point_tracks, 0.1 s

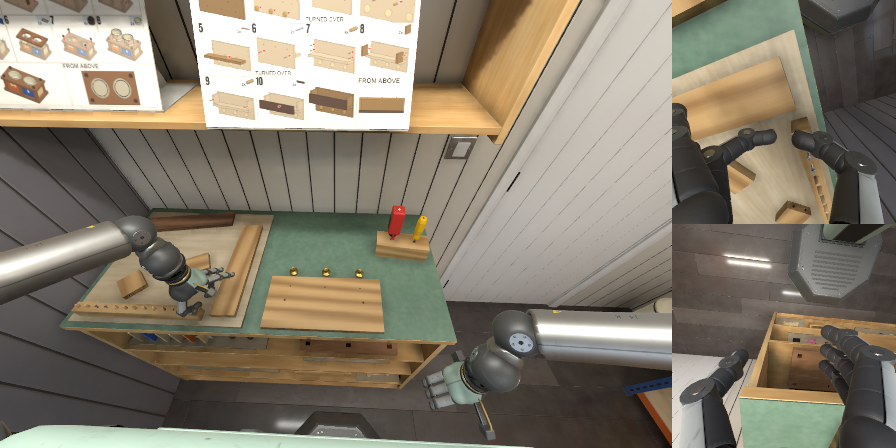R 288 421 616, 0 69 73, -99 10 -10, 83, tips 0 -51 145, 23 50 147, 0 50 146, -23 50 147. L -395 230 732, 2 66 75, -42 69 -59, 15, tips 0 17 129, 23 -102 130, 0 -15 131, -23 -101 131. Base. Head 2 47. Camera 1641, 0 -68 -73
0: (468.2, 379.5, 0.529)
1: (468.4, 386.5, 0.621)
2: (429.7, 393.5, 0.611)
3: (0.000, -0.051, 0.145)
4: (0.023, 0.050, 0.147)
5: (0.000, 0.050, 0.146)
6: (-0.023, 0.050, 0.147)
10: (183.8, 280.6, 0.642)
11: (198.8, 305.0, 0.722)
12: (207.5, 294.8, 0.742)
13: (0.000, 0.017, 0.129)
14: (0.023, -0.102, 0.130)
15: (0.000, -0.015, 0.131)
16: (-0.023, -0.101, 0.131)
base: (0.000, 0.000, 0.000)
head: (0.040, 0.820)

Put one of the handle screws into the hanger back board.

0: (468.3, 379.3, 0.529)
1: (468.5, 386.5, 0.621)
2: (429.7, 393.4, 0.611)
4: (0.023, 0.050, 0.146)
5: (0.000, 0.050, 0.147)
10: (168.2, 284.9, 0.632)
11: (185.3, 309.3, 0.712)
12: (194.2, 298.6, 0.733)
13: (0.000, 0.017, 0.130)
14: (0.023, -0.103, 0.129)
16: (-0.023, -0.103, 0.129)
head: (0.038, 0.820)
